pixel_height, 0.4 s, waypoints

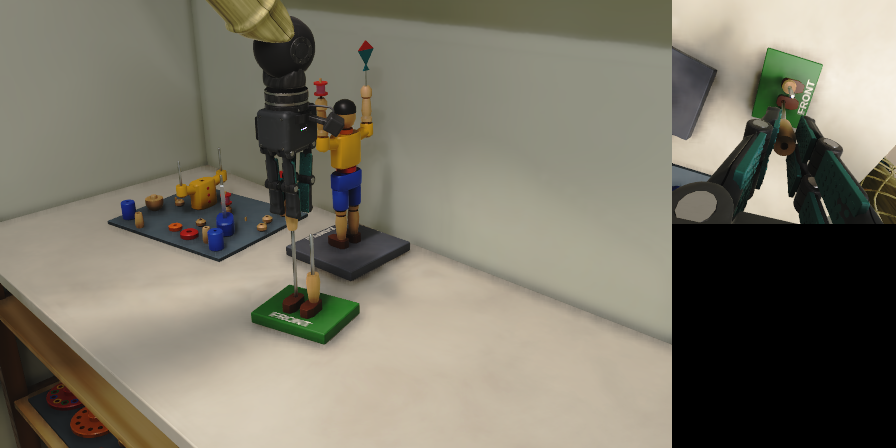R -80 397 1021, -1 100 -1, -53 -1 -85, 18. Base. Camera 598, -1 39 92, 100 3 0

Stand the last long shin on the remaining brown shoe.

R291208189500500500492 B500500500
